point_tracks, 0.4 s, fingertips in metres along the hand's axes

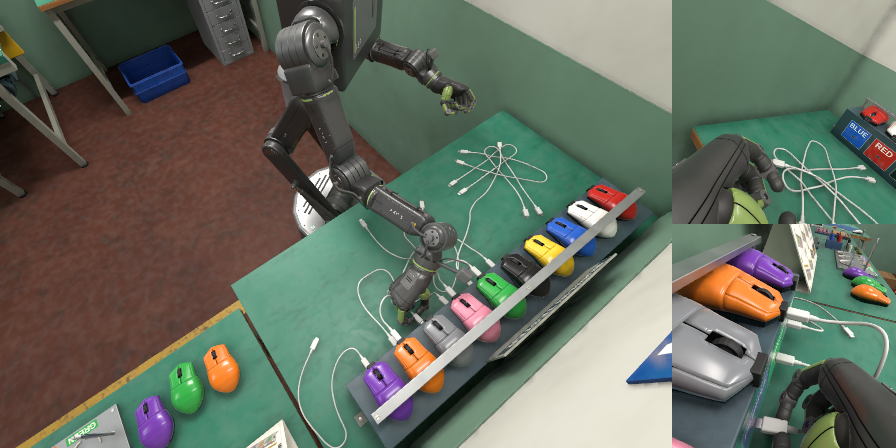R 193 232 808, 25 77 59, -87 45 -21, 2, tips 17 33 107, 22 55 110, 7 45 63, -10 44 56, -22 42 51. L 395 -342 1033, 18 98 -1, -98 18 -4, 10, tips 17 -29 106, 17 -65 108, 6 -43 74, -10 -40 66, -21 -39 59. Base. Camera 855, -5 -48 -87
0: (406.9, 284.9, 0.737)
1: (416.5, 314.4, 0.810)
2: (409.3, 318.9, 0.806)
3 thumb: (0.017, 0.033, 0.107)
4 index: (0.022, 0.055, 0.110)
5 middle: (0.007, 0.045, 0.063)
6 ring: (-0.010, 0.044, 0.056)
7 little: (-0.022, 0.042, 0.051)
10: (452.7, 77.7, 1.034)
11: (455.3, 115.6, 1.032)
12: (464.4, 114.0, 1.033)
13 thumb: (0.017, -0.029, 0.106)
14 index: (0.017, -0.065, 0.108)
15 middle: (0.006, -0.043, 0.074)
16 ring: (-0.010, -0.040, 0.066)
17 little: (-0.021, -0.039, 0.059)
base: (0.000, 0.000, 0.000)

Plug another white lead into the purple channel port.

0: (407.6, 286.3, 0.735)
1: (417.0, 316.0, 0.808)
2: (410.4, 320.1, 0.804)
3 thumb: (0.019, 0.044, 0.101)
4 index: (0.021, 0.043, 0.102)
7 little: (-0.021, 0.042, 0.051)
10: (452.6, 77.6, 1.034)
11: (455.1, 115.5, 1.032)
12: (464.3, 113.9, 1.033)
15 middle: (0.006, -0.044, 0.074)
